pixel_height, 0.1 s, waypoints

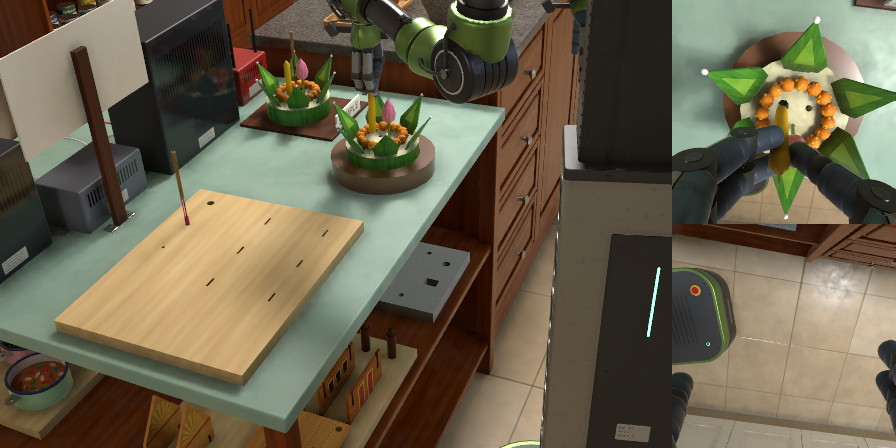R 440 708 1621, 0 100 0, 20 0 98, 126, tips 0 -75 146, 12 74 147, -12 74 147. L 18 707 1569, 1 100 -2, 42 1 91, 3, tips 0 11 146, 12 -9 146, -12 -10 147. Base. Camera 896, -4 55 84, 100 7 0

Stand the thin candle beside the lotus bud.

R581061188500500500500 L370089181500500501498t500495498i500503499m500503498 B500500500
